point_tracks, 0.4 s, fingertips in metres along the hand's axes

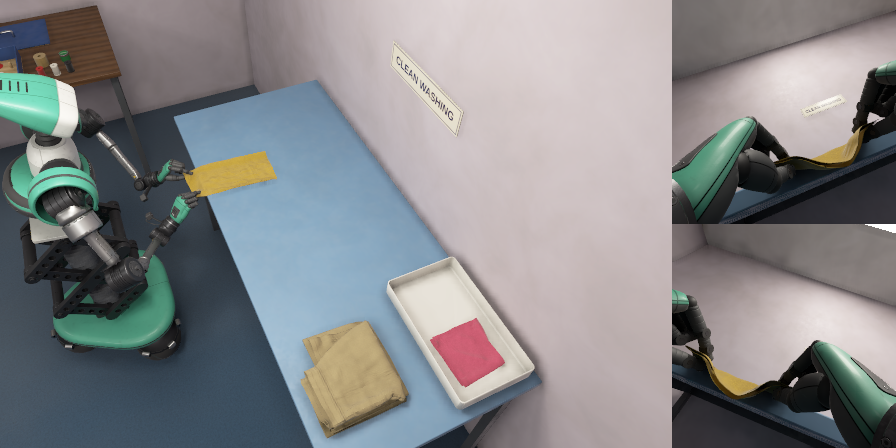R -550 -117 2038, 64 -46 62, 20 -68 -71, 0, tips 15 39 125, 16 53 126, 6 45 63, -10 43 56, -22 42 51. L -604 -206 2113, 98 12 16, -20 68 70, 0, tips 16 -39 124, 17 -52 125, 6 -45 63, -10 -43 56, -22 -42 51. Base. Camera 2320, 2 -63 -77
0: (171.7, 206.7, 1.964)
1: (196.8, 195.4, 2.045)
2: (196.9, 191.8, 2.031)
3 thumb: (0.015, 0.039, 0.125)
4 index: (0.016, 0.053, 0.126)
5 middle: (0.006, 0.045, 0.063)
6 ring: (-0.010, 0.043, 0.056)
7 little: (-0.022, 0.042, 0.051)
10: (158.7, 169.3, 2.094)
11: (188.8, 175.0, 2.120)
12: (188.8, 171.3, 2.106)
13 thumb: (0.016, -0.039, 0.124)
14 index: (0.017, -0.052, 0.125)
15 middle: (0.006, -0.045, 0.063)
16 ring: (-0.010, -0.043, 0.056)
17 little: (-0.022, -0.042, 0.051)
base: (0.000, 0.000, 0.000)

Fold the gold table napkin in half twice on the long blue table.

0: (171.2, 201.4, 1.947)
1: (196.5, 193.6, 2.037)
2: (197.3, 189.9, 2.024)
3 thumb: (0.020, 0.078, 0.105)
4 index: (0.024, 0.016, 0.105)
6 ring: (-0.010, 0.044, 0.055)
7 little: (-0.021, 0.041, 0.051)
10: (158.8, 163.2, 2.078)
11: (188.3, 172.6, 2.113)
12: (189.1, 169.0, 2.101)
13 thumb: (0.019, -0.073, 0.107)
14 index: (0.023, -0.020, 0.106)
